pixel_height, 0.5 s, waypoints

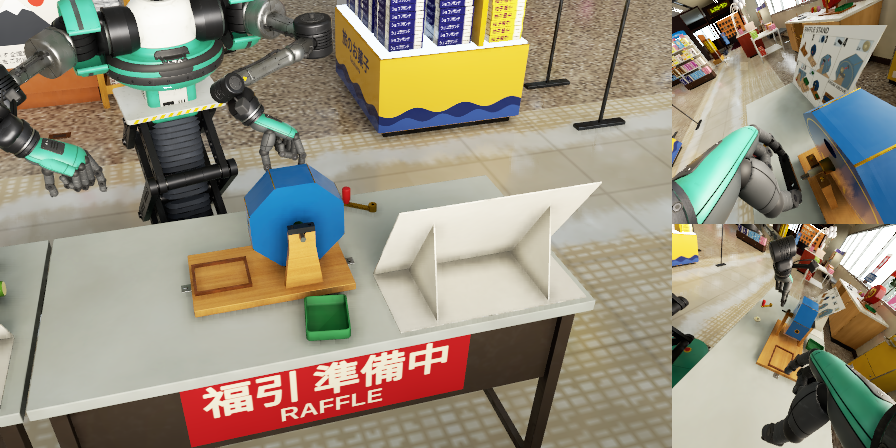R -521 688 1127, -3 98 18, 99 0 16, 54, tips 15 0 124, 15 94 125, 6 43 74, -10 41 66, -21 39 60. L -123 753 1301, 7 96 -26, -97 0 -25, 33, tips 15 -12 124, 15 -76 125, 6 -45 63, -10 -43 56, -22 -42 51. Base. Camera 951, -1 57 82, 100 1 0

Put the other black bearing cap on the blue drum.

R077187264500500500501t500500500i500500500m500500500r500500500l500500499 L286177194500499500484t504456486i507545481m500500500r500500500l501500500 B500500500
